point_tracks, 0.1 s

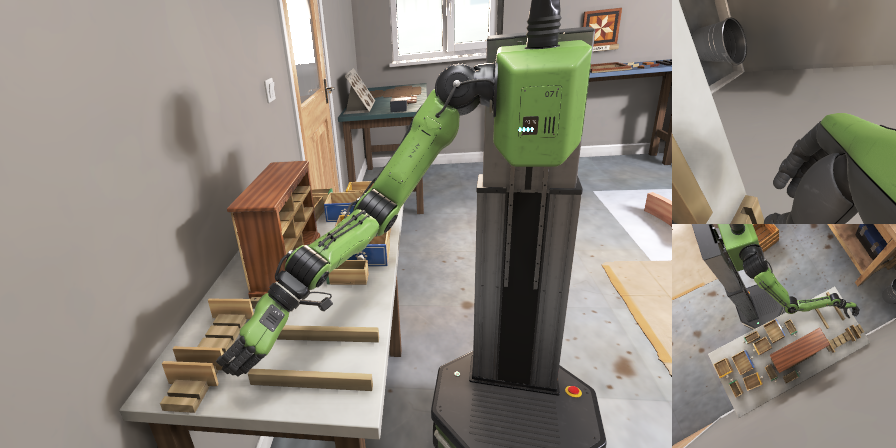R -189 260 858, -67 62 41, -14 44 -89, 25, tips 15 27 125, 21 66 126, 4 67 125, -13 68 121. Base. Camera 663, -11 -90 -42
0: (274.6, 326.1, 0.809)
1: (239.8, 351.2, 0.877)
2: (232.0, 367.7, 0.838)
3: (0.015, 0.027, 0.125)
4: (0.021, 0.066, 0.126)
5: (0.004, 0.067, 0.125)
6: (-0.013, 0.068, 0.121)
base: (0.000, 0.000, 0.000)

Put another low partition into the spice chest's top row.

0: (267.4, 329.6, 0.816)
1: (233.4, 353.4, 0.886)
2: (225.1, 369.8, 0.846)
4: (0.021, 0.067, 0.126)
5: (0.004, 0.066, 0.125)
